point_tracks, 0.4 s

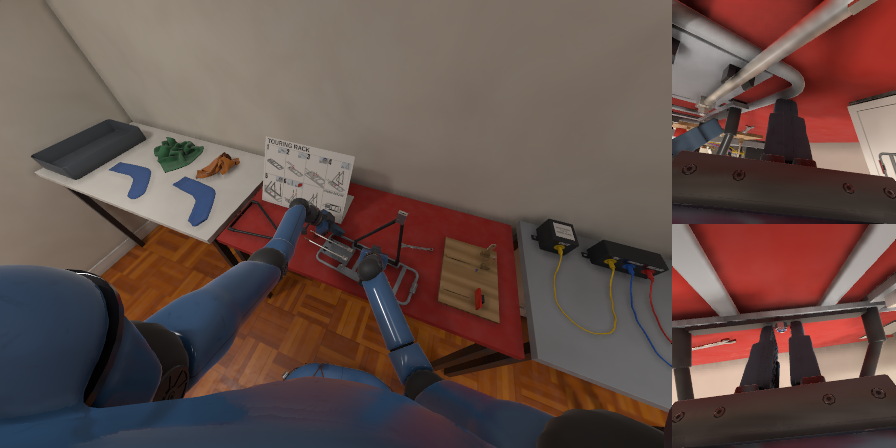R 159 112 896, 25 -13 96, -94 -26 21, 16. L 19 35 964, 70 43 57, -2 -79 61, 0. Base. Camera 805, 0 -62 -78
0: (372.0, 259.4, 0.781)
1: (379.1, 252.2, 0.892)
2: (370.3, 249.6, 0.900)
10: (318.7, 218.9, 0.895)
11: (339.4, 229.3, 0.970)
12: (339.5, 233.0, 0.958)
base: (0.000, 0.000, 0.000)

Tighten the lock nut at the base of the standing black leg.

0: (383.4, 260.3, 0.780)
1: (377.0, 250.5, 0.899)
2: (372.1, 251.0, 0.898)
10: (318.7, 219.9, 0.900)
11: (339.1, 230.3, 0.974)
12: (339.3, 234.1, 0.962)
